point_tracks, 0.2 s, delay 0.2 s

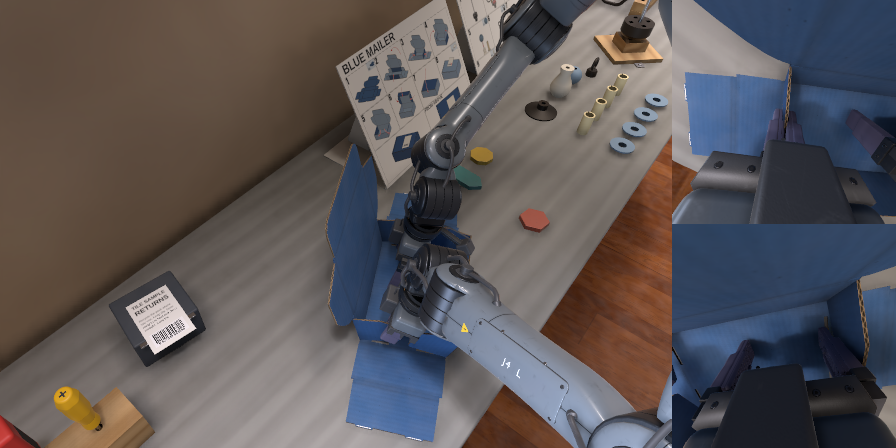R 128 83 1013, -19 61 77, 25 -73 64, 94. L 96 189 882, -25 58 77, 28 -72 63, 6. Base. Camera 1625, -1 -66 -75
0: (418.4, 228.4, 0.920)
1: (394.3, 287.5, 0.976)
2: (403.8, 243.0, 1.049)
10: (415.6, 299.2, 0.789)
11: (391.8, 324.9, 0.891)
12: (388.6, 338.0, 0.874)
base: (0.000, 0.000, 0.000)

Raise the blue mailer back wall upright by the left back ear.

0: (418.6, 231.7, 0.932)
1: (393.9, 289.5, 0.989)
2: (404.5, 245.4, 1.061)
10: (410.3, 304.6, 0.797)
11: (387.8, 331.6, 0.897)
12: (385.4, 341.6, 0.884)
